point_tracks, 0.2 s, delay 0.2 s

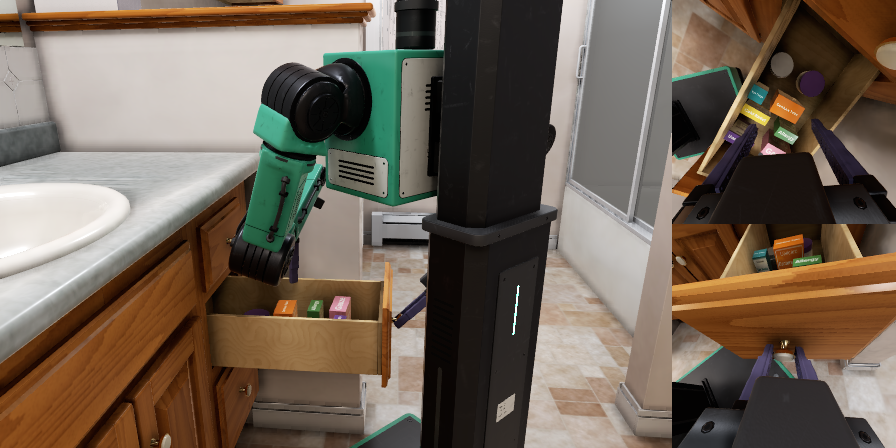R 148 225 1163, -74 67 12, 12 -6 99, 31. L -117 103 1136, -2 92 38, -52 -34 79, 80. Camera 638, -2 -95 -30
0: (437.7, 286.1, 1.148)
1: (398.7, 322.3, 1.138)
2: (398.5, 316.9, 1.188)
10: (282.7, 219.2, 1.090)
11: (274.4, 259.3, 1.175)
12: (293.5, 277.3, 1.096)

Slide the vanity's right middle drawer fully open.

0: (441.5, 286.4, 1.148)
1: (402.8, 322.3, 1.143)
2: (402.4, 318.0, 1.183)
10: (282.3, 219.8, 1.095)
11: (273.7, 259.5, 1.181)
12: (293.0, 277.5, 1.103)
